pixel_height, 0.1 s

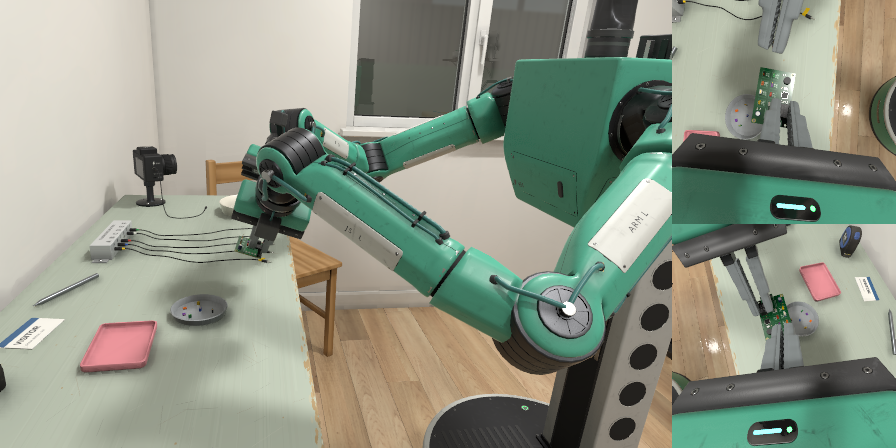R -132 244 800, -24 63 -74, -95 -29 6, 2. L -114 281 735, -29 79 55, 95 29 9, 9. Camera 408, 2 31 95, 100 -5 0

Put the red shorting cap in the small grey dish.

R239224143499506492502 L248250123502482497491
